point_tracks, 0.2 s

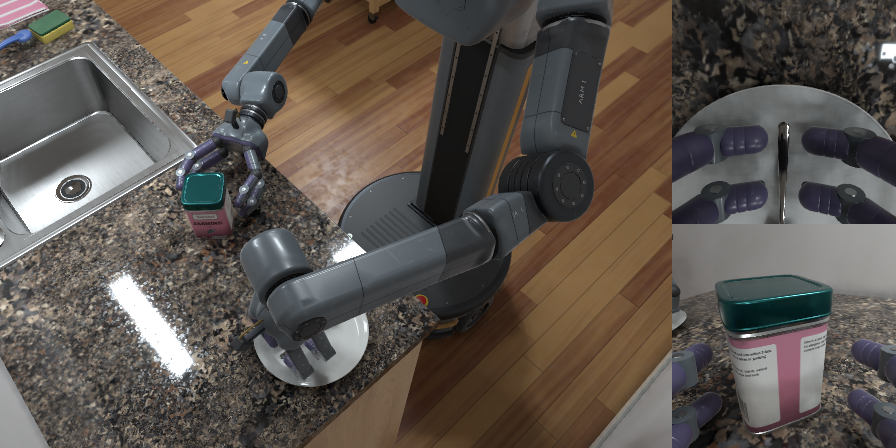R -242 -55 1092, -34 87 -35, -94 -27 22, 108, tips 22 -65 176, 22 62 176, -22 62 176, -22 -63 176. L -74 207 940, 2 58 82, -66 -61 44, 22, tips 22 21 156, 22 -20 156, -22 -21 156, -22 21 156. Camera 902, -2 -58 -82
0: (237.3, 145.6, 1.134)
1: (241.9, 204.1, 1.078)
2: (184.8, 187.1, 1.106)
3: (0.022, -0.065, 0.176)
4: (0.022, 0.062, 0.176)
5: (-0.022, 0.062, 0.176)
6: (-0.022, -0.063, 0.176)
10: (285.0, 313.5, 0.842)
11: (283.7, 336.1, 0.949)
12: (299.1, 353.4, 0.931)
13: (0.022, 0.021, 0.156)
14: (0.022, -0.020, 0.156)
15: (-0.022, -0.021, 0.156)
16: (-0.022, 0.021, 0.156)

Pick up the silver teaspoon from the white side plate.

0: (236.8, 154.5, 1.125)
1: (242.4, 214.3, 1.068)
2: (183.1, 196.4, 1.097)
3: (0.022, -0.066, 0.176)
4: (0.022, 0.065, 0.176)
5: (-0.022, 0.065, 0.176)
6: (-0.022, -0.065, 0.176)
10: (284.5, 315.0, 0.843)
11: (283.1, 337.4, 0.950)
12: (298.5, 354.7, 0.932)
14: (0.022, -0.021, 0.156)
